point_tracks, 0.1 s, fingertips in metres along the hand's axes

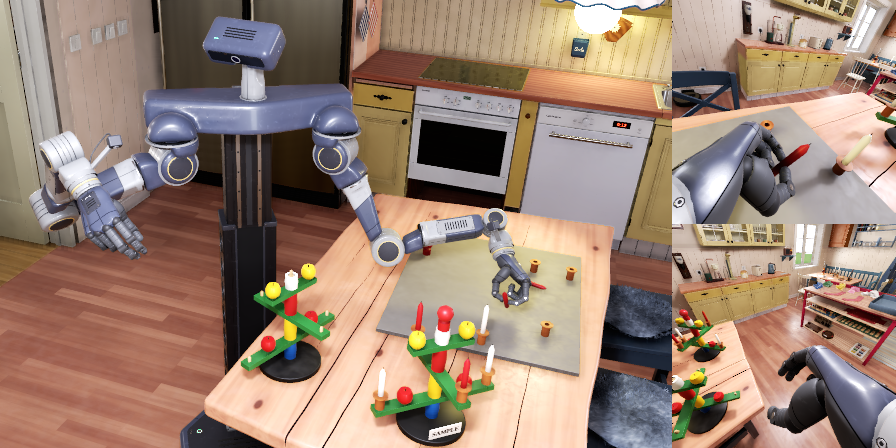R -399 39 1402, 52 68 52, 25 46 -85, 46, tips 15 16 125, 23 77 126, 6 78 126, -10 40 66, -21 39 59. L 438 210 1801, -42 89 -20, -85 -30 44, 1, tips 17 -34 106, 18 -57 107, 7 -44 68, -10 -41 61, -21 -40 55. Base. Camera 1063, 4 -89 -46
0: (95.0, 201.0, 1.340)
1: (136.5, 234.6, 1.430)
2: (136.9, 250.4, 1.374)
3 thumb: (0.015, 0.016, 0.125)
4 index: (0.023, 0.077, 0.126)
5 middle: (0.006, 0.078, 0.126)
6 ring: (-0.010, 0.040, 0.066)
7 little: (-0.021, 0.039, 0.059)
10: (521.0, 262.4, 1.826)
11: (500.2, 302.6, 1.806)
12: (508.0, 305.5, 1.797)
13 thumb: (0.017, -0.034, 0.106)
14 index: (0.018, -0.057, 0.107)
15 middle: (0.007, -0.044, 0.068)
16 ring: (-0.010, -0.041, 0.061)
17 little: (-0.021, -0.040, 0.055)
base: (0.000, 0.000, 0.000)

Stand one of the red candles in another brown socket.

0: (94.9, 201.0, 1.340)
1: (136.5, 234.6, 1.430)
2: (136.9, 250.4, 1.374)
5 middle: (0.006, 0.077, 0.126)
6 ring: (-0.010, 0.041, 0.065)
7 little: (-0.021, 0.040, 0.059)
10: (520.9, 261.1, 1.840)
11: (504.1, 301.4, 1.806)
12: (511.9, 303.7, 1.799)
13 thumb: (0.018, -0.036, 0.106)
14 index: (0.018, -0.055, 0.106)
15 middle: (0.007, -0.044, 0.067)
